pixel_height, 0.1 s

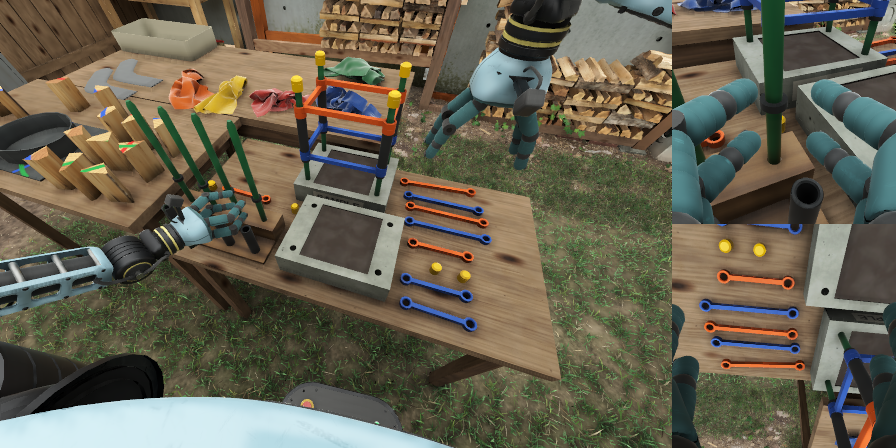R 216 248 336, 0 100 0, -98 0 20, 112, tips 19 -66 131, 19 66 131, -19 66 131, -19 -66 131. L -236 452 396, 65 17 74, 76 -2 -65, 30, tips 19 23 131, 19 -23 131, -19 -23 131, -19 23 131. Base. Camera 631, 0 80 60, 100 0 0

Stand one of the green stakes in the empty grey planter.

R474148384500500500500 L233199187508502496501t500500500i500500500m500500500r500500500 B500500500
